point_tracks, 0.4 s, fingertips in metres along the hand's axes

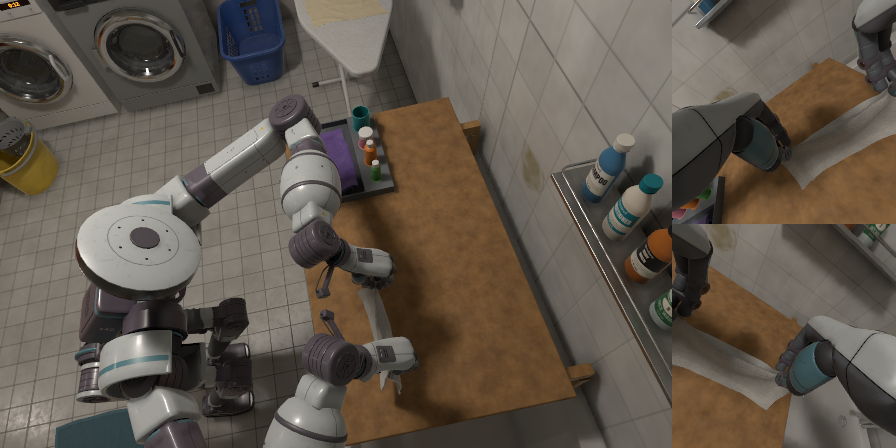R 130 319 1054, 13 50 86, 98 -20 -4, 0, tips 22 47 153, 30 67 155, 6 65 154. L 96 148 1157, 12 49 86, -98 19 3, 0, tips 23 -50 151, 29 -71 154, 6 -69 153. Base. Camera 1268, -12 -50 -86
0: (390.4, 349.0, 0.951)
1: (387.6, 363.6, 1.055)
2: (396.3, 361.9, 1.054)
3 thumb: (0.022, 0.047, 0.153)
4 index: (0.030, 0.067, 0.155)
5 middle: (0.006, 0.065, 0.154)
10: (370.9, 262.2, 1.053)
11: (369.4, 282.8, 1.158)
12: (377.2, 281.3, 1.157)
13 thumb: (0.023, -0.050, 0.151)
14 index: (0.029, -0.071, 0.154)
15 middle: (0.006, -0.069, 0.153)
base: (0.000, 0.000, 0.000)

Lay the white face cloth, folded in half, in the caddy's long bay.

0: (380.6, 300.9, 1.003)
1: (379.4, 319.3, 1.106)
2: (387.7, 317.6, 1.106)
3 thumb: (0.024, 0.068, 0.144)
4 index: (0.029, 0.050, 0.148)
5 middle: (0.006, 0.059, 0.151)
10: (362.0, 223.2, 1.106)
11: (362.0, 246.1, 1.210)
12: (369.5, 244.6, 1.209)
13 thumb: (0.024, -0.065, 0.145)
14 index: (0.029, -0.058, 0.148)
15 middle: (0.006, -0.065, 0.151)
